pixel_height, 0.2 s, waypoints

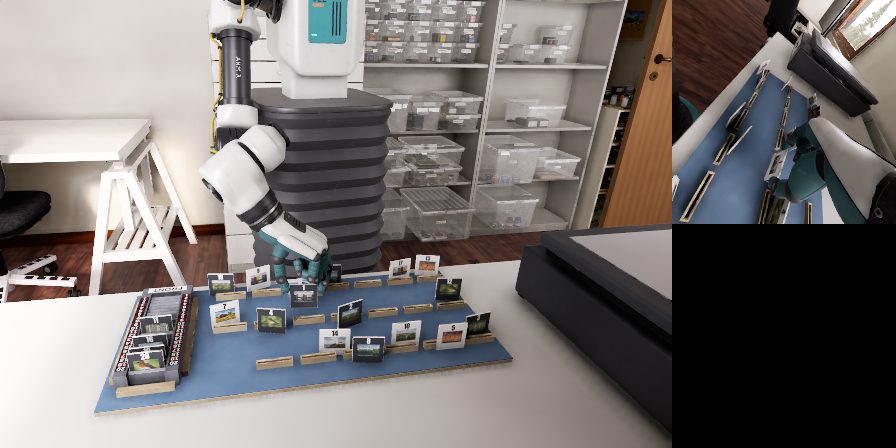R -45 387 640, 0 100 0, 100 0 4, 27, tips 15 17 124, 15 75 125, 7 44 70, -10 40 62, -21 40 56. Base. Camera 460, 1 39 92, 100 -2 0

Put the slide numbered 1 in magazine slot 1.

R283267104500498500485t500505499i501495500m500500500r500501499l500501499 B500500500
